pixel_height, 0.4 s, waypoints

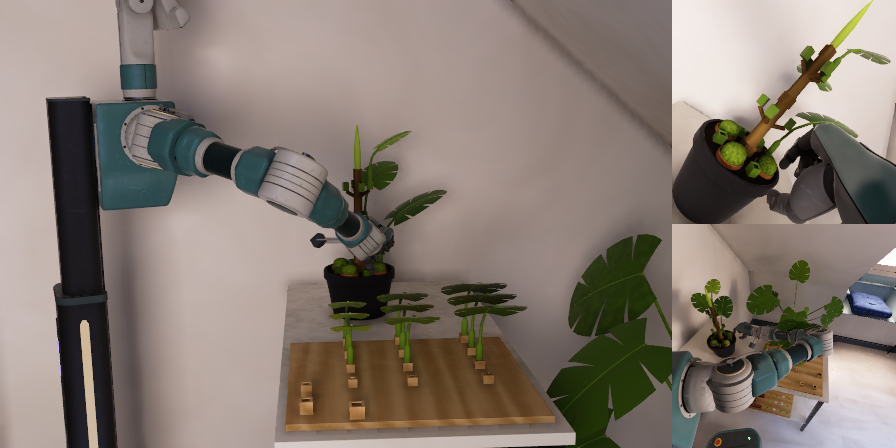R 74 441 1877, 14 80 58, 13 -59 79, 16, tips 15 25 125, 15 69 126, 6 44 74, -10 40 66, -21 39 59. Base. Camera 594, 0 19 98, 100 2 0

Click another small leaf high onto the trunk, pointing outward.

R371261152506523498499t500500500i500500500m500500500r500500499l500500500 B500500500
